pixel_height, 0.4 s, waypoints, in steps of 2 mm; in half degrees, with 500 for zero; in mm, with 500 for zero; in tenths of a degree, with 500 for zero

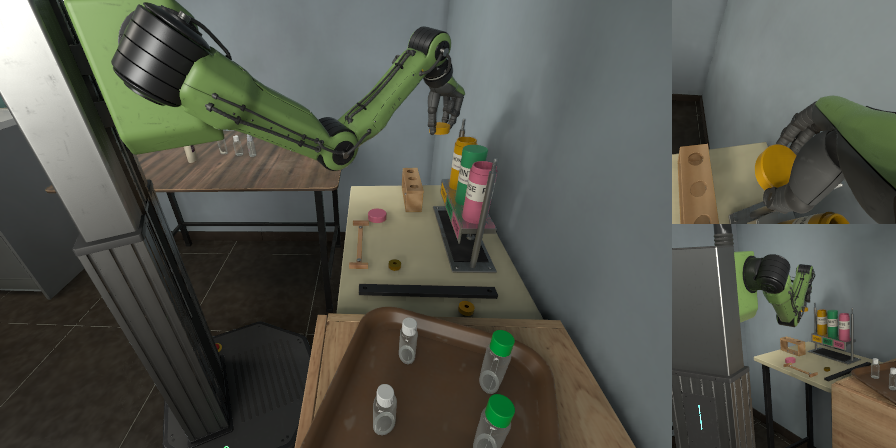R 256 278 869, -1 100 1, 74 0 67, 45, tips 15 17 124, 24 77 126, 6 76 125, -11 43 56. Base. Camera 1292, -3 55 84, 100 6 0

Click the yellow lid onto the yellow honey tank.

R454107537500519501485t501519497i499490499m500491498r500500500 B500500500
